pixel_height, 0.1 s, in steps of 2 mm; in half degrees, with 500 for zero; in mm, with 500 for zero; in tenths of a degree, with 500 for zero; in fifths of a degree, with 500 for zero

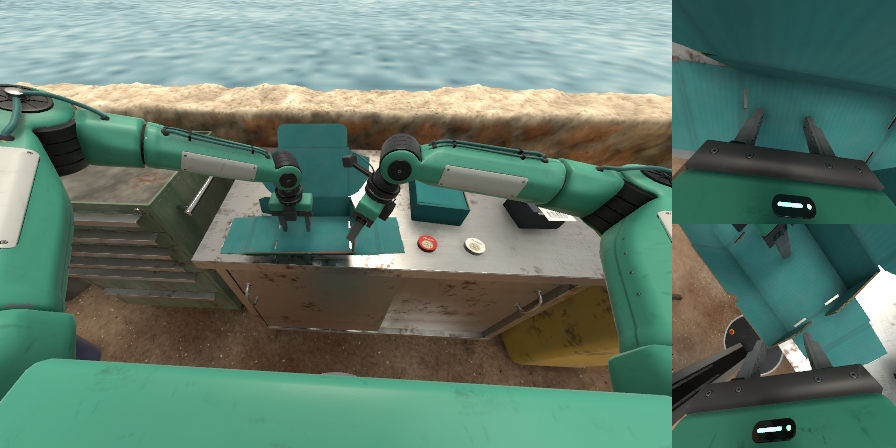R 52 429 359, -31 95 0, 44 14 89, 56. L -120 522 443, 0 100 1, 100 0 -2, 60. Base. Head 3 49. Camera 1437, 0 75 66, 100 0 0

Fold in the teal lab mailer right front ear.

R345228503506483500514 L296229453500501500501 B500500500
